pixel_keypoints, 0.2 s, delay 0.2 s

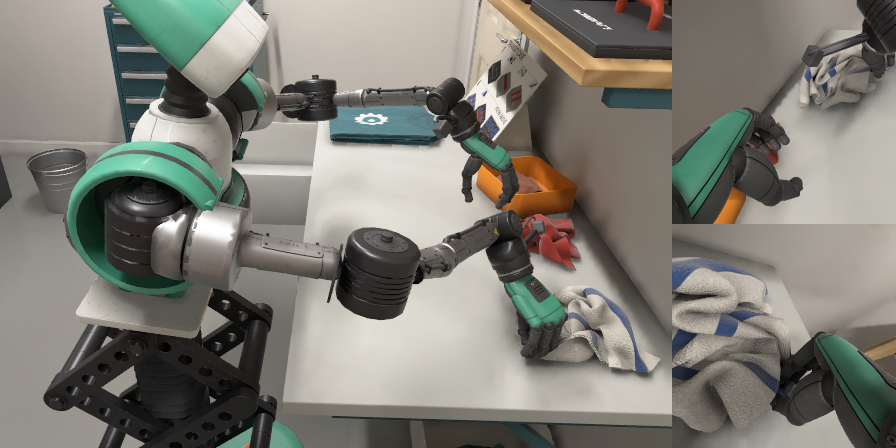R 351 213 1030, 0 87 50, 65 38 -66, 5, tips 14 27 124, 21 47 124, 4 48 125, -13 48 122, -28 49 109. L 300 -50 1184, -1 86 52, -93 -20 31, 45, tips 15 -16 124, 21 -77 125, 4 -77 125, -12 -77 121, -28 -80 109. Base. Camera 1520, 2 -86 -51

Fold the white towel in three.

R712577476692657477702666481t506546478i496477487m501487494r500501500l501500500 L657380500630457501665467499t500500500i500499500m500499499r500500500l501500500 B500500500
